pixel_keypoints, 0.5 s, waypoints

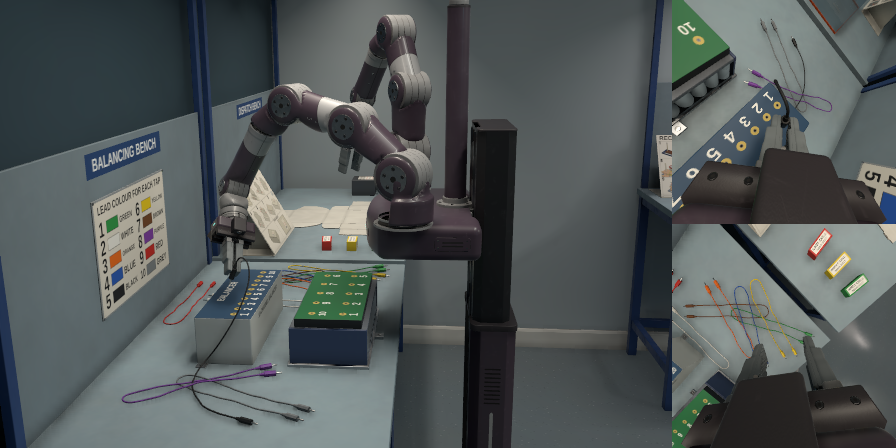R 41 -173 2207, -17 90 39, 67 -19 72, 50. L -239 104 1658, 5 86 -51, -87 -21 -44, 10. Base. Camera 696, -2 -97 -24

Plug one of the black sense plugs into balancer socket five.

R519359500505417500519412500 L420498545410562552417562543 B500500500
